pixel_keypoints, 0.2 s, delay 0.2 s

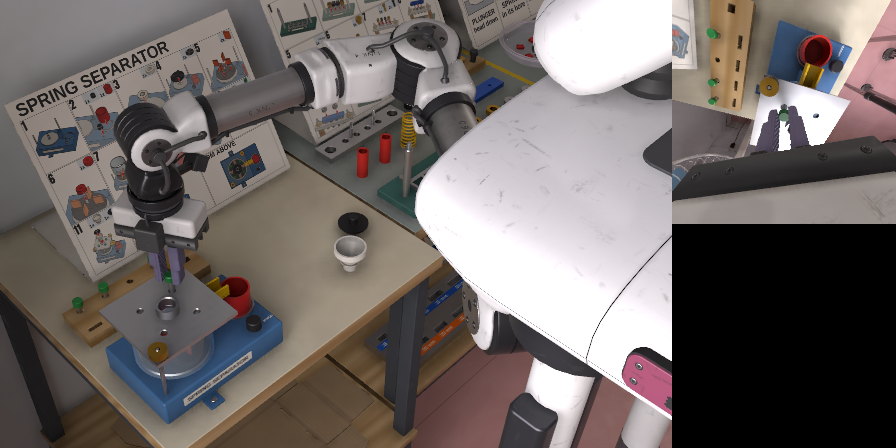R -225 65 1175, -1 75 66, 97 18 -19, 14. Base. Camera 989, 0 -75 -67

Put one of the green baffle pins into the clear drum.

R325488513326584512345590512 B500500500
